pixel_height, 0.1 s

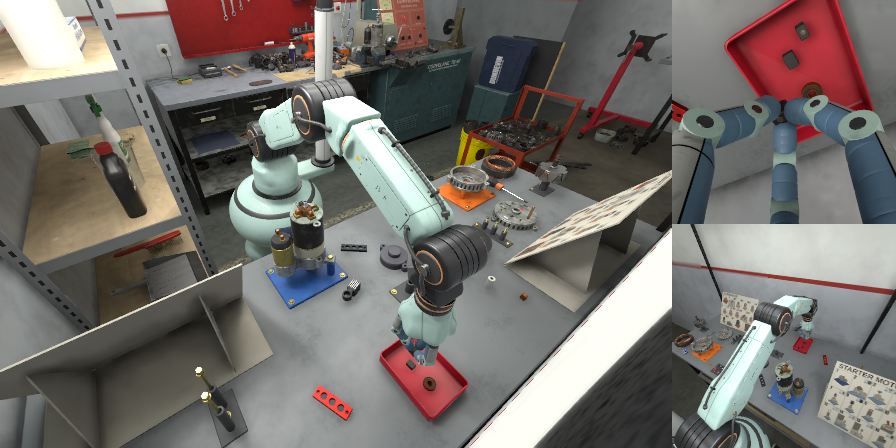R 148 550 285, 0 100 1, 91 1 -41, 6, tips 0 -12 147, 8 5 146, -10 7 147. Base. Camera 658, -1 65 76, 100 1 0

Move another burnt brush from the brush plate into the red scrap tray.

R416362062499500499494t500508496i493497496m510492494 B500500500
